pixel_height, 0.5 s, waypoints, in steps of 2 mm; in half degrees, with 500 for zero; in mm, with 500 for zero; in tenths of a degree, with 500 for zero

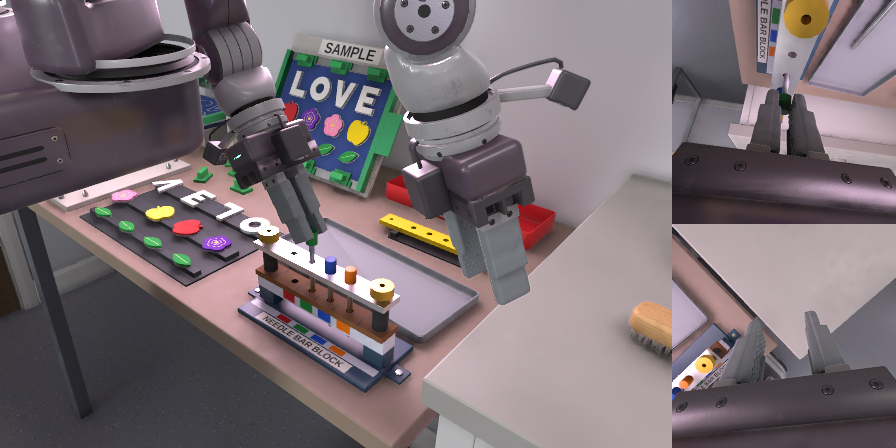R 134 256 388, 33 94 -4, 29 -14 -95, 42. L -31 316 569, 42 84 -36, 66 -1 75, 13. Base. Camera 1239, 0 48 88, 100 -1 0

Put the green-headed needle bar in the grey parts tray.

R492271492500500500500 L307160502509523489496 B500500500
